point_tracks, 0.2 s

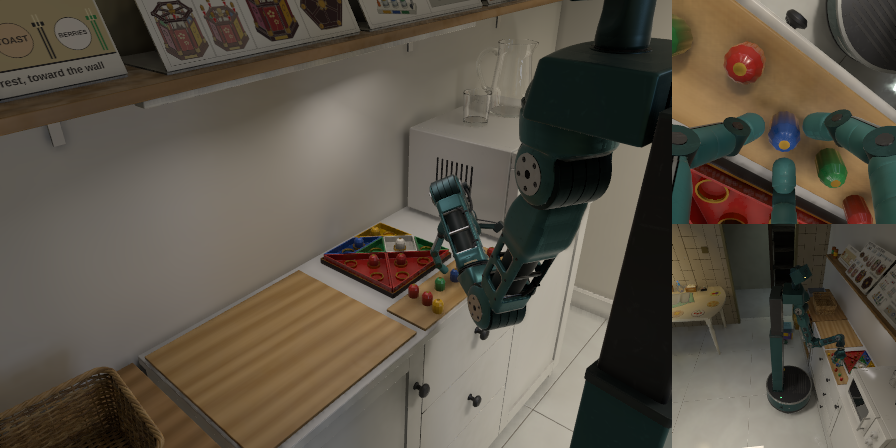R 293 108 1318, 4 88 47, -62 39 -68, 34, tips 0 -25 152, 21 12 153, -22 13 153. Base. Camera 1568, -4 -88 -47
0: (458.4, 224.2, 1.261)
1: (460.2, 262.5, 1.336)
2: (449.8, 272.3, 1.300)
3: (0.000, -0.025, 0.152)
4: (0.021, 0.012, 0.153)
5: (-0.022, 0.013, 0.153)
base: (0.000, 0.000, 0.000)

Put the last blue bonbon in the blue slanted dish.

0: (458.3, 226.1, 1.263)
1: (460.1, 264.2, 1.338)
2: (449.7, 274.2, 1.302)
4: (0.022, 0.012, 0.153)
